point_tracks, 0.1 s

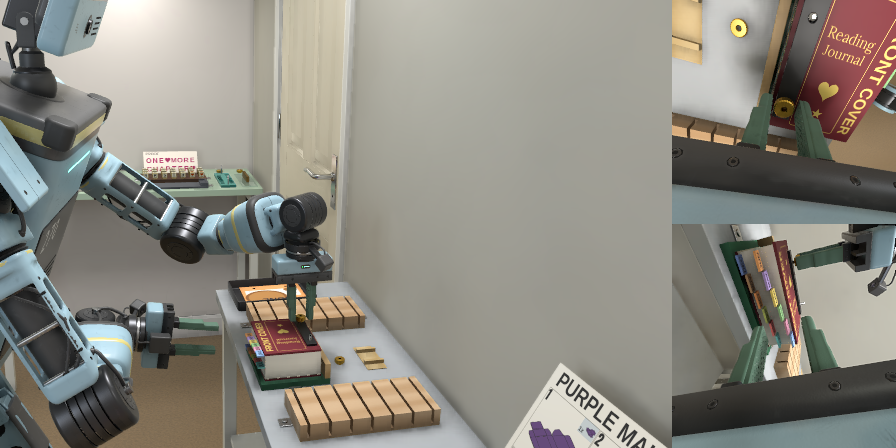R -236 214 1383, 95 10 31, 17 -96 -22, 36. L -70 178 1465, -3 96 27, -95 6 -32, 25. Base. Camera 665, 4 -96 -27
0: (143.5, 333.7, 1.346)
1: (207.2, 350.9, 1.389)
2: (211.2, 323.2, 1.377)
10: (301.3, 255.0, 1.432)
11: (289.0, 313.5, 1.458)
12: (310.7, 311.4, 1.472)
base: (0.000, 0.000, 0.000)

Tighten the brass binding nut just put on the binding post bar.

0: (143.5, 333.8, 1.346)
1: (207.2, 351.0, 1.389)
2: (211.2, 323.2, 1.377)
10: (301.3, 254.5, 1.432)
11: (294.9, 312.2, 1.462)
12: (304.9, 311.7, 1.467)
